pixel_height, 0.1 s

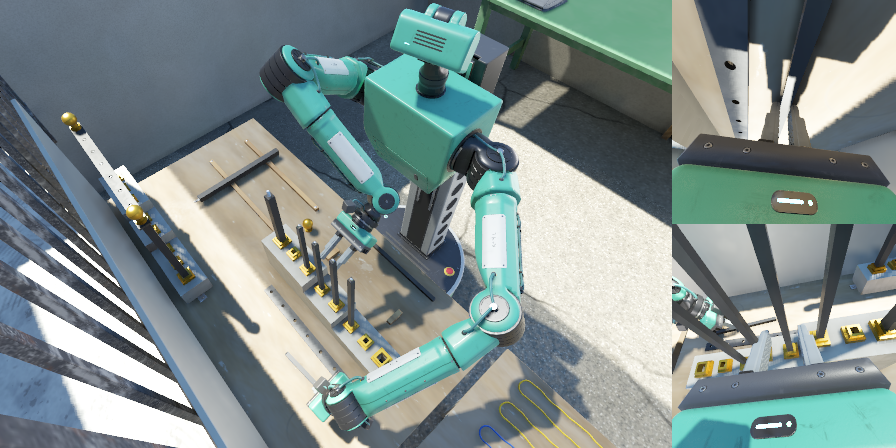R -45 891 470, -66 50 -56, -65 0 76, 36. L -81 1104 205, -36 87 35, -70 0 -72, 12. Base. Camera 1121, -3 84 55, 100 3 0

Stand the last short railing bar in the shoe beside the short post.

R330258232500500500500 L318387018500500500488 B500500500
